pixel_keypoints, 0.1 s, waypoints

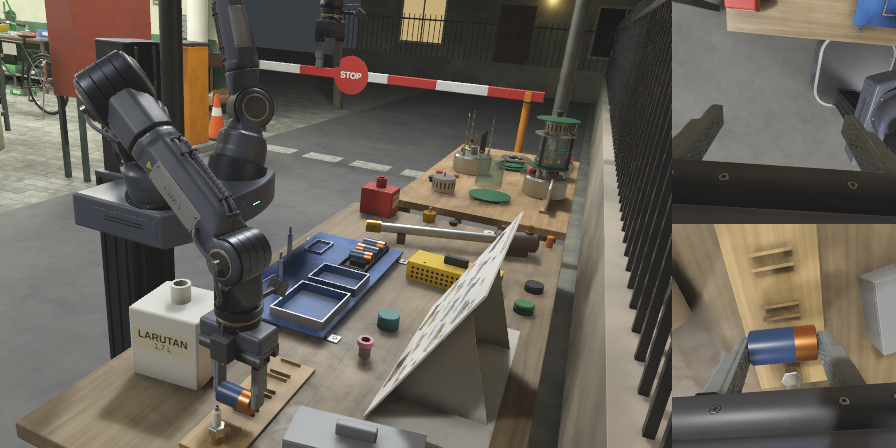R -147 253 827, -7 94 34, 87 22 -44, 60. L -22 -478 1632, -7 93 35, -42 29 -86, 110. Base. Camera 592, 7 -94 -35

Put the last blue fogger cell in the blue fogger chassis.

R437574605427655611443688589 L494196501482261500501258500 B500500500
